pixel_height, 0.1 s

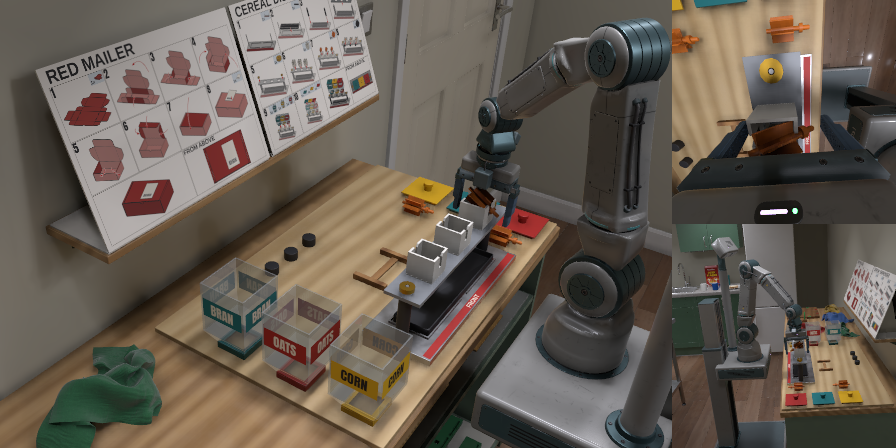R 338 798 1326, -2 100 1, 84 3 -55, 103. Base. Camera 967, 2 54 84, 100 -4 0

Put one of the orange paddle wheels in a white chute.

R482208176509500513500 B500500500
